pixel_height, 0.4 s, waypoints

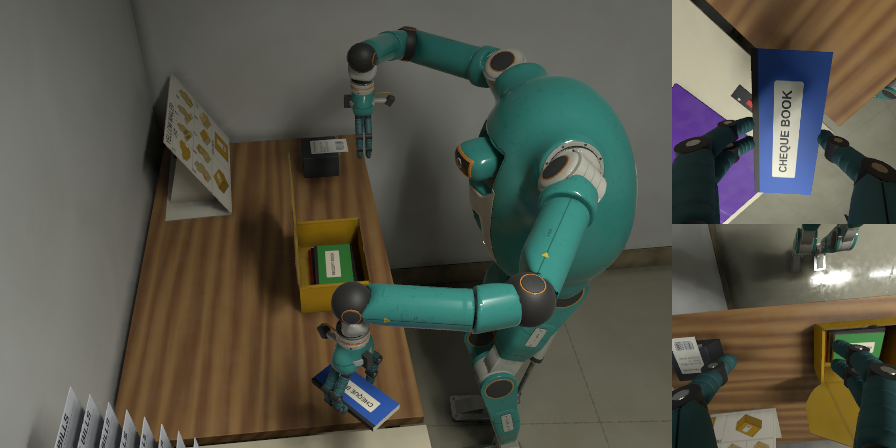R 43 972 1585, 0 100 0, 6 0 -100, 105, tips 0 -62 145, 12 60 147, -12 60 146. L 6 1071 842, 0 100 0, 72 0 70, 66, tips 0 45 145, 12 -39 146, -12 -39 146. Base. Camera 1238, -2 62 78, 100 3 0

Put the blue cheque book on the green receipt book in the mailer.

R361139266500500500470t500514500i500482500m500481500 L352366160500510500485t500475496i500520496m500519497 B500500500
